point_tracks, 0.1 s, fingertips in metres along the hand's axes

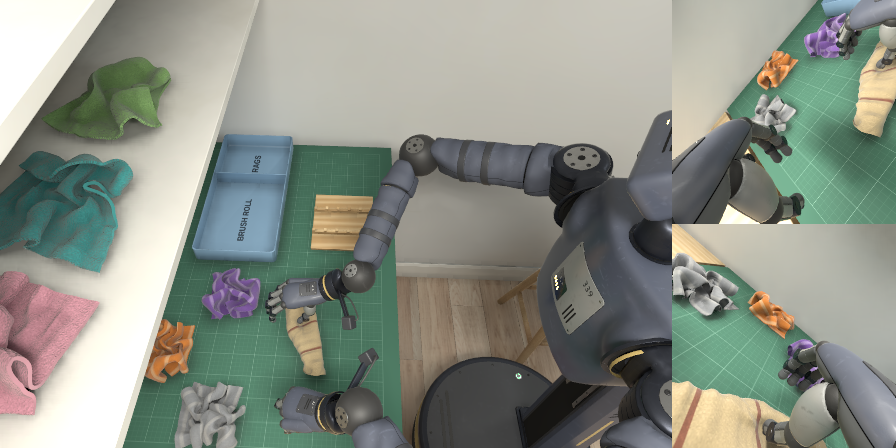R -115 223 1129, -34 60 72, -94 -18 -29, 50, tips 15 14 124, 21 79 125, 4 79 125, -13 80 122, -28 82 109. L -56 370 919, 0 63 78, 92 30 -24, 45, tips 15 -17 124, 24 -77 126, 6 -77 125, -10 -40 66, -21 -39 59. Base. Camera 1840, 0 -63 -78
0: (301.3, 291.7, 1.043)
1: (300.7, 318.8, 1.139)
2: (272.1, 315.1, 1.119)
3 thumb: (0.015, 0.014, 0.124)
4 index: (0.021, 0.079, 0.125)
5 middle: (0.004, 0.079, 0.125)
6 ring: (-0.013, 0.080, 0.122)
7 little: (-0.028, 0.082, 0.109)
10: (303.1, 393.1, 0.826)
11: (321.7, 421.6, 0.911)
12: (291.0, 408.4, 0.927)
13 thumb: (0.015, -0.017, 0.124)
14 index: (0.024, -0.077, 0.126)
15 middle: (0.006, -0.077, 0.125)
16 ring: (-0.010, -0.040, 0.066)
17 little: (-0.021, -0.039, 0.059)
base: (0.000, 0.000, 0.000)

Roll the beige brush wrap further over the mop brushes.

0: (304.1, 289.2, 1.034)
1: (299.7, 316.5, 1.129)
2: (274.6, 313.0, 1.109)
3 thumb: (0.015, 0.022, 0.124)
4 index: (0.021, 0.075, 0.125)
5 middle: (0.004, 0.077, 0.125)
6 ring: (-0.013, 0.073, 0.122)
7 little: (-0.028, 0.076, 0.109)
10: (303.0, 393.1, 0.826)
11: (321.7, 421.6, 0.911)
12: (290.9, 408.4, 0.927)
13 thumb: (0.015, -0.016, 0.124)
14 index: (0.024, -0.076, 0.126)
15 middle: (0.006, -0.076, 0.125)
17 little: (-0.021, -0.039, 0.060)
